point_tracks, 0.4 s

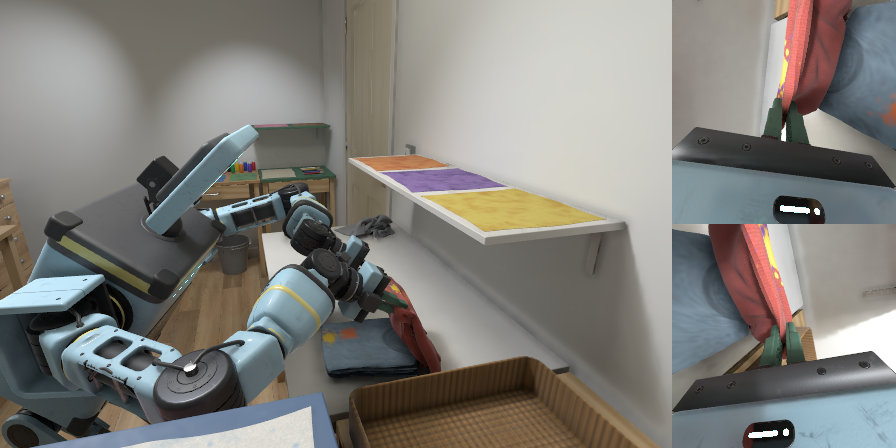R 134 177 811, 82 41 41, 52 -83 -21, 8. L 113 138 936, 85 50 14, -52 83 21, 7. Base. Camera 598, -1 -95 -33
0: (353.3, 287.0, 0.762)
1: (394.6, 311.2, 0.814)
2: (401.8, 301.0, 0.808)
10: (339.6, 255.0, 0.919)
11: (378.1, 283.5, 0.939)
12: (384.3, 274.6, 0.933)
base: (0.000, 0.000, 0.000)

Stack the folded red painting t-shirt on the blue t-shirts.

0: (350.6, 289.0, 0.763)
1: (392.2, 313.0, 0.815)
2: (398.8, 303.7, 0.810)
10: (337.3, 257.0, 0.920)
11: (376.0, 285.1, 0.940)
12: (381.6, 277.0, 0.934)
